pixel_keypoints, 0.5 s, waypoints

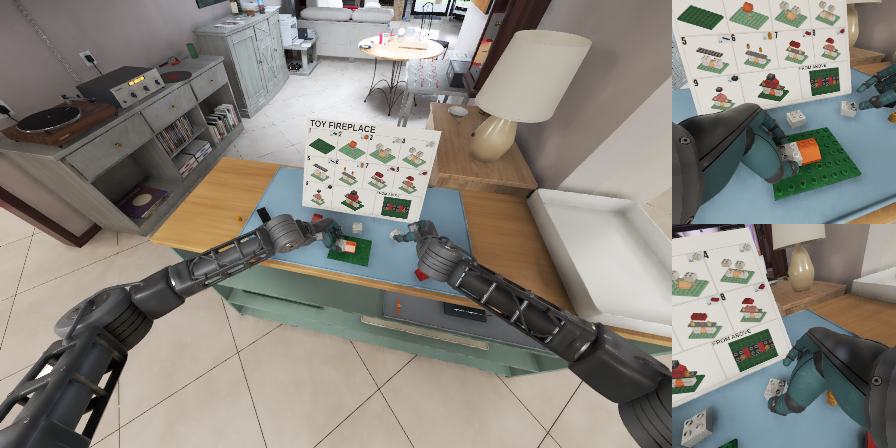R 214 24 702, -44 5 90, 78 -48 40, 36, tips 15 12 124, 15 81 125, 7 44 74, -10 40 66. L 8 62 710, 50 62 61, -19 76 -62, 14, tips 20 -26 124, 20 -66 125, 6 -45 62, -10 -44 55. Base. Camera 618, 0 -63 -78

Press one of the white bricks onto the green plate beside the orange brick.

R593512532558518531568507524t500507500i500491500m500500500r500500500 L482491499500536495502519504t500505500i501495500m500500500r500500500 B500500500
